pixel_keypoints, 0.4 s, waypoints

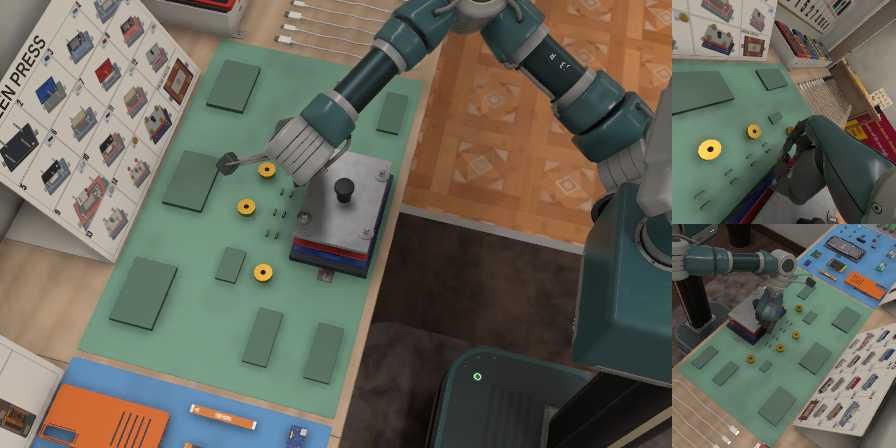R -63 -92 1176, 9 47 88, -17 -86 48, 8, tips 18 30 107, 18 62 109, 6 44 67, -10 41 60, -21 40 54. Base. Camera 1051, 2 -49 -87

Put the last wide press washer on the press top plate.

R486325491487403493485388490t500503498i501494498m500500500r500500500l500500500 B500500500
